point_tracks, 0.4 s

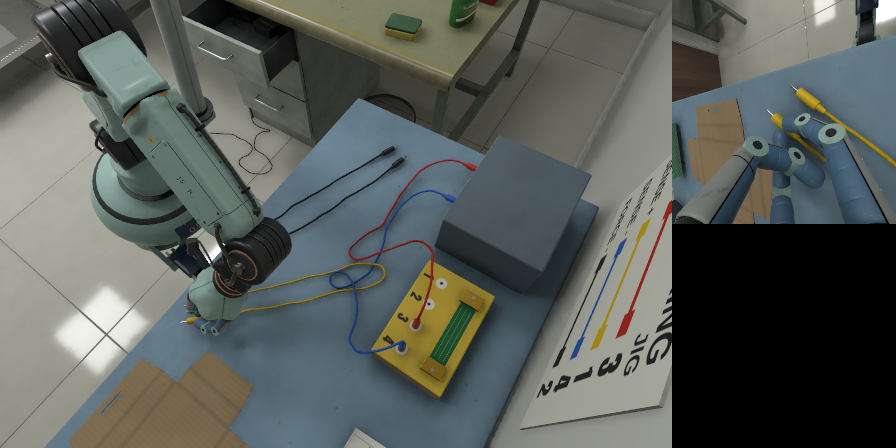R -246 167 741, -55 52 66, 81 13 57, 16, tips 0 28 100, 9 1 146, -10 1 146. Base. Camera 744, -6 -49 -87
0: (222.5, 288.1, 0.662)
1: (188.1, 315.5, 0.731)
2: (207.9, 315.7, 0.751)
3: (0.000, 0.028, 0.100)
4: (0.009, 0.001, 0.146)
5: (-0.010, 0.001, 0.146)
base: (0.000, 0.000, 0.000)

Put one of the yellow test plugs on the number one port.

0: (221.4, 246.3, 0.586)
1: (199.2, 279.1, 0.673)
2: (212.3, 278.2, 0.683)
3: (0.000, 0.028, 0.101)
4: (-0.002, 0.000, 0.140)
5: (0.001, -0.001, 0.140)
base: (0.000, 0.000, -0.001)
